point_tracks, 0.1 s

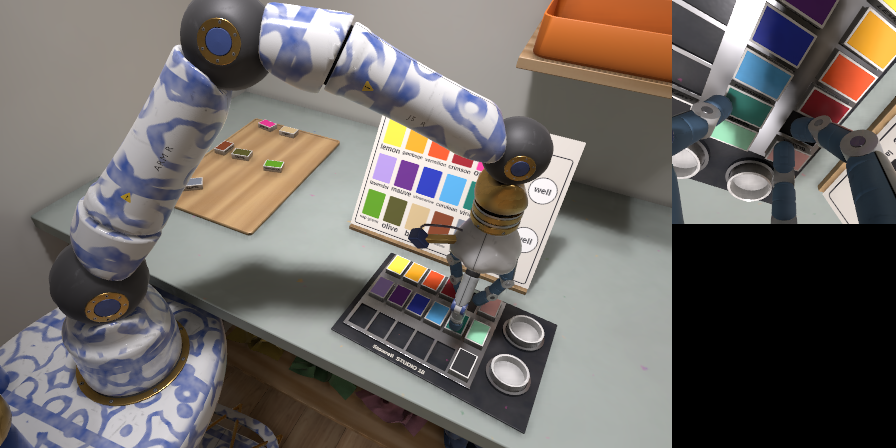R 197 107 661, -1 75 67, 53 -56 63, 38, tips 0 -53 147, 13 8 147, -12 7 147. Base. Camera 540, 4 -77 -64
0: (487.4, 236.3, 0.581)
1: (461.5, 308.9, 0.643)
2: (475.2, 282.7, 0.679)
3: (0.000, -0.053, 0.147)
4: (0.013, 0.008, 0.147)
5: (-0.012, 0.007, 0.147)
base: (0.000, 0.000, 0.000)

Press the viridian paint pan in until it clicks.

0: (489.4, 232.7, 0.586)
1: (465.0, 302.8, 0.653)
2: (479.0, 275.5, 0.688)
5: (-0.013, 0.008, 0.146)
